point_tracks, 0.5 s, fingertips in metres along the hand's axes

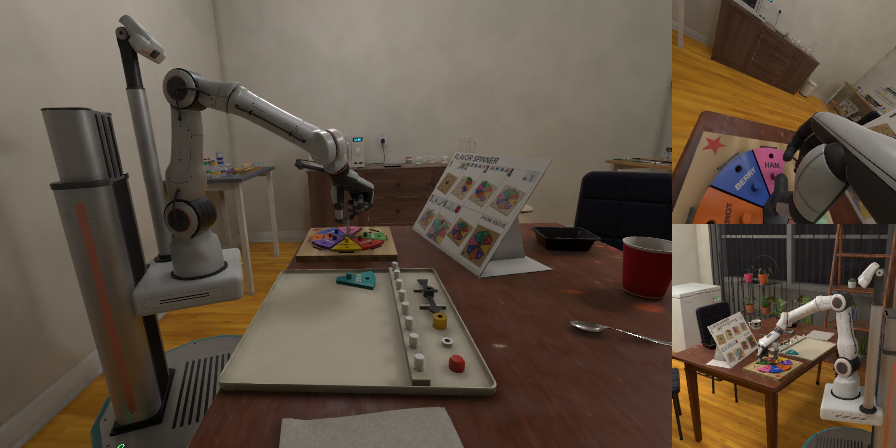R 43 -7 1058, 5 94 32, 54 -30 78, 12, tips 24 42 155, 25 89 156, 9 61 101, -14 59 87, -31 57 78. Base. Camera 336, -4 -96 -26
0: (346.7, 185.2, 1.019)
1: (345.7, 222.5, 1.046)
2: (350.6, 219.6, 1.071)
3 thumb: (0.024, 0.042, 0.155)
4 index: (0.025, 0.089, 0.156)
5 middle: (0.009, 0.061, 0.101)
6 ring: (-0.014, 0.059, 0.087)
7 little: (-0.031, 0.057, 0.078)
base: (0.000, 0.000, 0.000)

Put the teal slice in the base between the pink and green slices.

0: (345.6, 176.5, 0.917)
1: (343.3, 217.8, 0.946)
2: (352.0, 215.8, 0.960)
3 thumb: (0.024, 0.043, 0.155)
5 middle: (0.008, 0.062, 0.105)
6 ring: (-0.014, 0.057, 0.093)
7 little: (-0.030, 0.055, 0.084)
